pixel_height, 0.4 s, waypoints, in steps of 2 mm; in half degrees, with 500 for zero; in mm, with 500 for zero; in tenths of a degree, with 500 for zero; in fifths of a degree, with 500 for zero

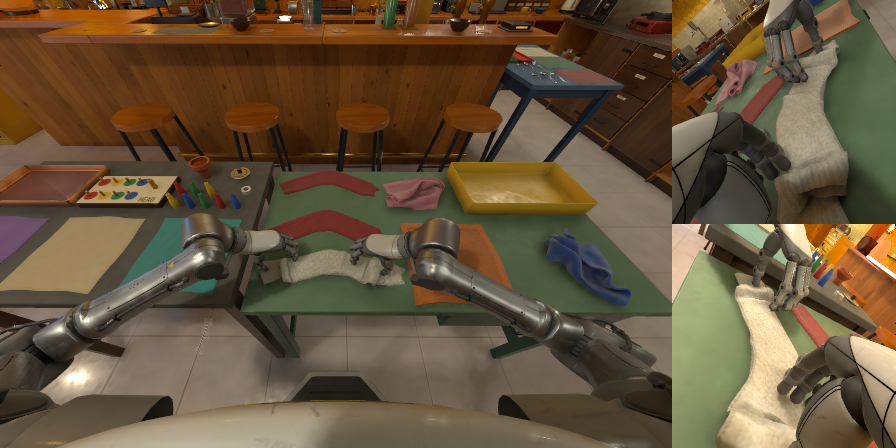R 96 576 323, -8 100 5, -88 -10 47, 70, tips 11 7 134, 25 94 135, 6 94 135, -12 94 132. L -165 577 337, 9 99 5, -89 10 -44, 70, tips 12 -7 134, 25 -94 135, 7 -93 135, -11 -94 131. Base. Head 0 50. Camera 1398, 0 77 64, 100 0 0

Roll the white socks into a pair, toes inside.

R369262420500496500501t499499500i500500500r500500500 L275257424500500500503t500502500i500500500m500500500r500500500 B500500500
